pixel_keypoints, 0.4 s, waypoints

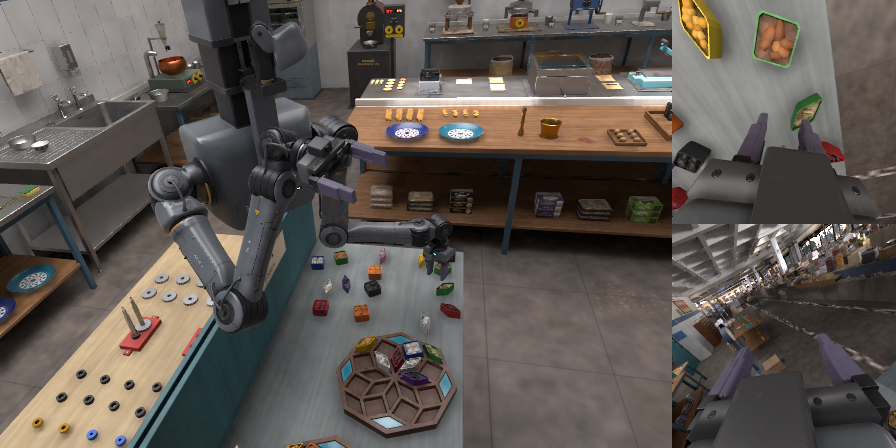R 53 -86 790, 80 34 -50, -58 68 -46, 94. L 368 182 1611, 8 83 55, 74 31 -59, 45. Base. Camera 1143, -8 -83 -55

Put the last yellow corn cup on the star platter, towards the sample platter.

R477401500 L586501585594541587577536577 B500500500
